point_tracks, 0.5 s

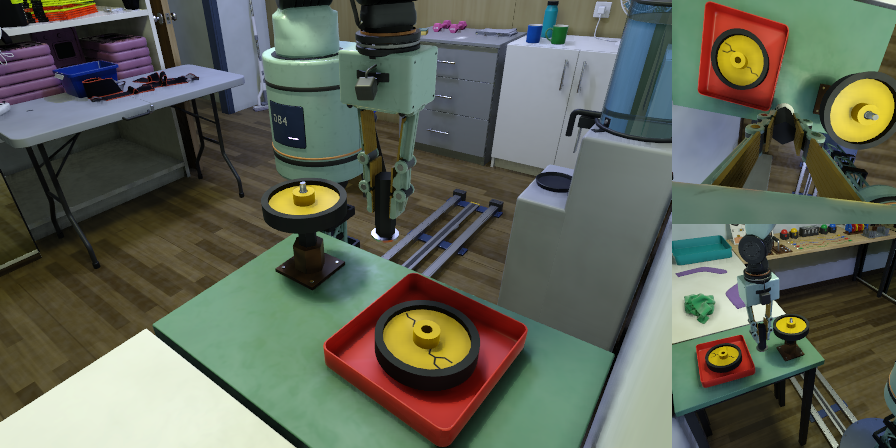R 84 -42 759, 5 85 52, -81 -27 52, 30. Camera 553, -5 -85 -53
0: (385.8, 129.1, 0.697)
1: (398.1, 201.8, 0.746)
2: (372.2, 194.6, 0.772)

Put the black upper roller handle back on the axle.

0: (356.5, 66.7, 0.664)
1: (363.9, 144.7, 0.723)
2: (352.4, 143.2, 0.731)
